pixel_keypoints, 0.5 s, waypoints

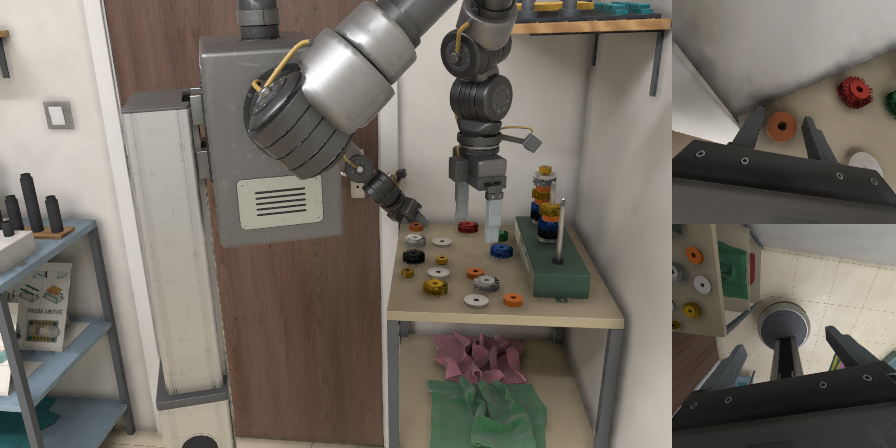R 234 -3 1040, 4 94 35, 20 34 -92, 110. L 237 -11 1831, 57 43 70, 68 23 -70, 53. Base. Camera 670, -4 -94 -35

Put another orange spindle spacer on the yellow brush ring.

R641392500 L558470502585500506573494497
